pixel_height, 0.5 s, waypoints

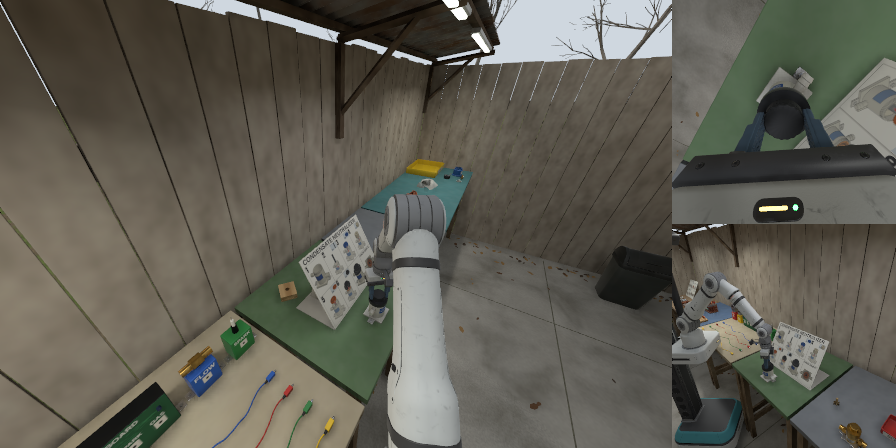R 164 691 641, 0 100 0, -99 0 -15, 49. Base. Camera 795, 0 51 86, 100 0 0

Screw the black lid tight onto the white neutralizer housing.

R377293104501500500515
